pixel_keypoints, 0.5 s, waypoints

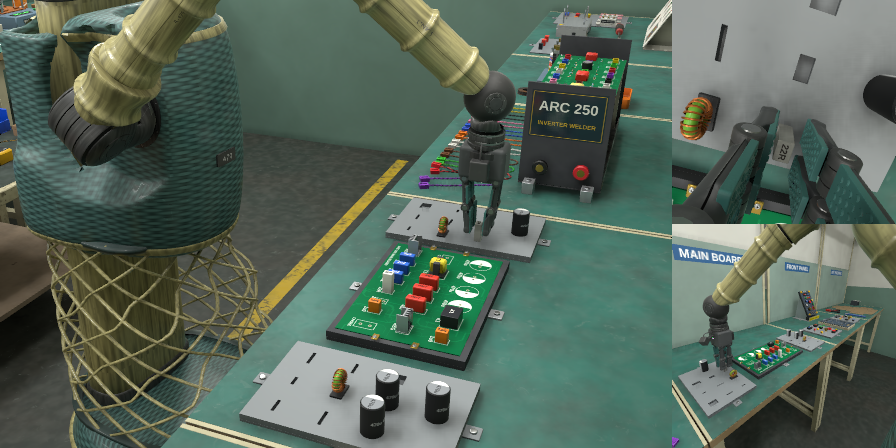R 261 -7 1404, 1 90 43, 92 16 -35, 20. Base. Camera 639, 0 -90 -43

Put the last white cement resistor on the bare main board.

R645410504631499503651505504 B500500500
